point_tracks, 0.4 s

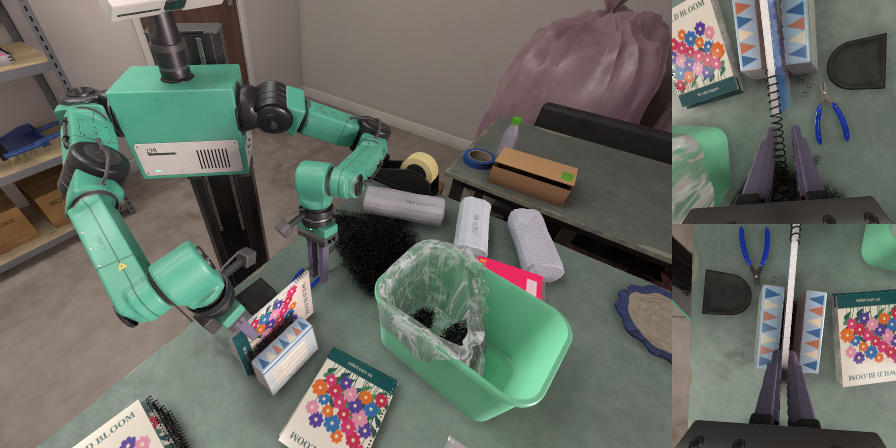R -164 203 634, 18 60 78, 76 41 -50, 6. L -38 113 753, 1 87 49, -75 -32 58, 18. Camera 708, 1 -73 -68
0: (220.3, 303.9, 0.541)
1: (244.2, 326.4, 0.640)
2: (253.0, 334.2, 0.627)
10: (316.1, 227.2, 0.694)
11: (312.0, 270.0, 0.764)
12: (324.3, 276.8, 0.742)

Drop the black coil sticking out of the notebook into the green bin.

0: (220.9, 305.3, 0.543)
1: (245.0, 327.8, 0.642)
2: (252.9, 335.0, 0.630)
10: (320.1, 239.9, 0.698)
11: (315.7, 281.3, 0.767)
12: (328.0, 288.4, 0.746)
